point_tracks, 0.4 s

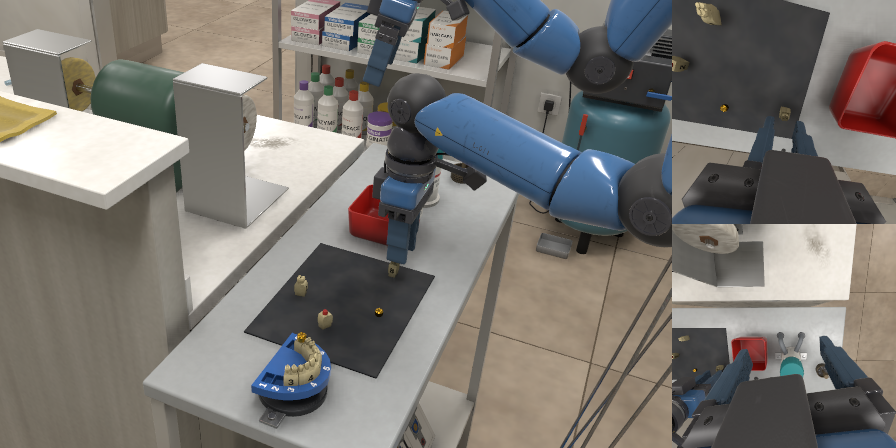R 72 -257 1148, -27 77 57, 25 -52 82, 94. L 95 34 1024, -4 84 54, 40 -48 78, 27. Base. Camera 632, 4 -84 -54
0: (403.6, -6.6, 1.080)
1: (371.9, 76.6, 1.102)
2: (385.9, 53.1, 1.195)
10: (408.5, 173.5, 0.960)
11: (405.9, 238.2, 1.043)
12: (395.1, 254.8, 1.006)
base: (0.000, 0.000, 0.000)

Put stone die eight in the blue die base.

0: (403.7, -6.6, 1.080)
1: (372.0, 76.5, 1.102)
2: (385.9, 53.1, 1.195)
10: (407.3, 180.9, 0.965)
11: (405.6, 244.7, 1.049)
12: (394.8, 261.6, 1.012)
